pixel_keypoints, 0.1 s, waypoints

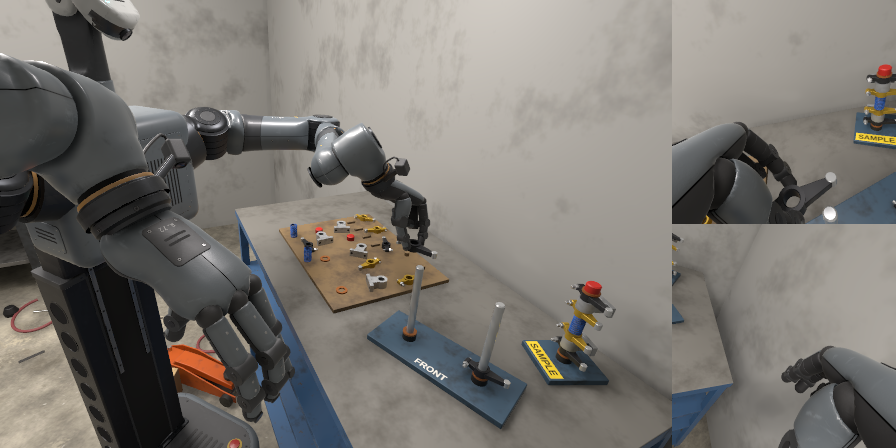R -104 116 336, -3 90 44, 90 22 -38, 96, tips 17 -13 122, 29 106 123, 6 107 125, -18 107 121. L 154 33 743, 14 98 16, -72 21 -66, 11, tips 17 -27 123, 25 -63 125, 6 -45 63, -14 -43 56. Base. Camera 586, 3 -90 -44

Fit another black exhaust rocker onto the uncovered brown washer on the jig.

R370514499 L568436496572526501578522492t502485496i499515495r500500500 B500500500
